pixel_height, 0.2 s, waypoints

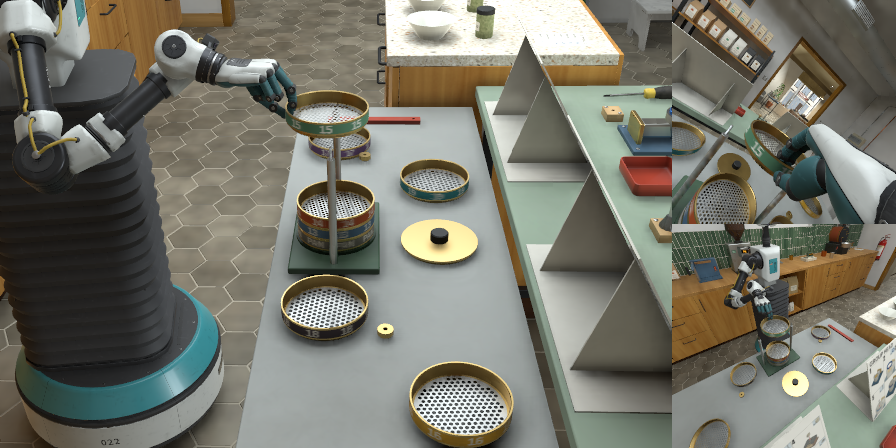R -106 591 1332, 55 83 -10, 81 -56 -15, 1, tips 15 38 124, 24 54 125, 7 53 125, -10 43 56, -22 41 51. Base. Camera 878, -1 54 84, 100 2 0

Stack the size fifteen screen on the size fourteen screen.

R287138225500497499499t502517494i498493497m498489494r500499500l500500500 B500500500
